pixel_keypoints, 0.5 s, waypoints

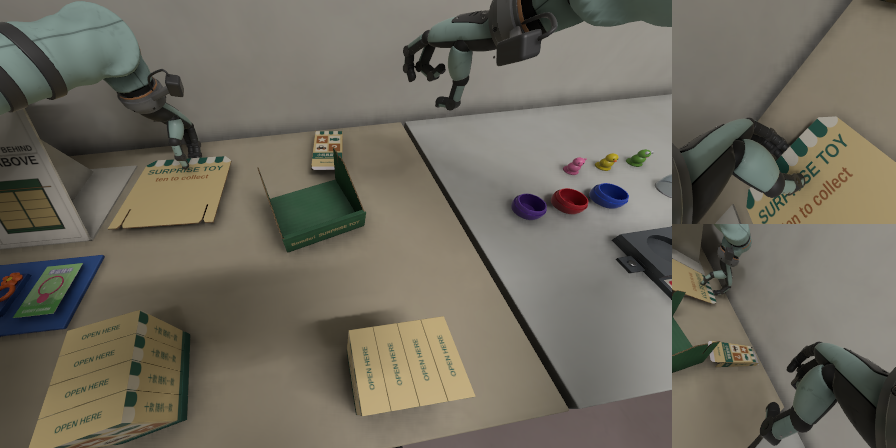R 126 -189 354, -12 44 89, -57 -77 30, 30, tips 13 10 91, 13 68 91, 6 37 63. L -296 -128 493, 5 89 44, 6 44 -90, 30, tips 13 -18 104, 18 -60 106, 4 -60 105. Base. Head 3 29. Camera 328, -2 -61 -79

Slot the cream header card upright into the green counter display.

R637148500597321500574290500t500500500i500500500m500500500 L333306499349409507359403491t500496500i500506500m500505500 B500500500
